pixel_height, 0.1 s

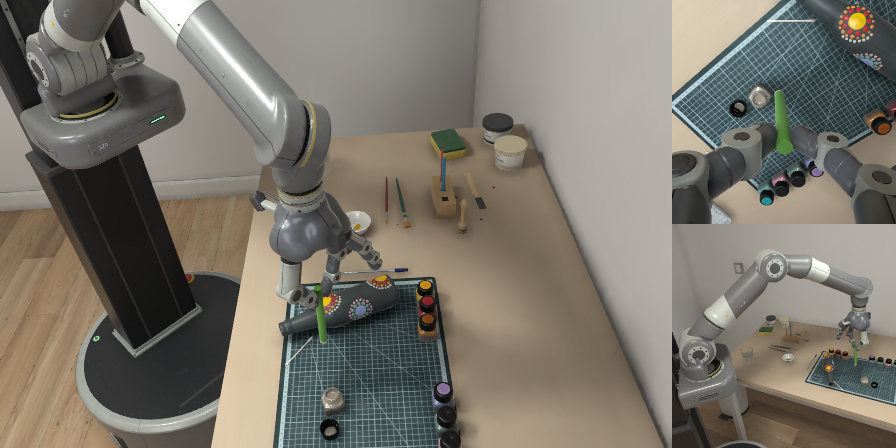R -89 663 626, 1 100 0, 65 0 76, 7, tips 0 -16 176, 30 101 174, 0 14 178, -30 101 174. Camera 893, -6 65 76, 100 9 0

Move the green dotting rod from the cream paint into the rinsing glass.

R316264232501493501493t500508497i500498501m500488496r500498501
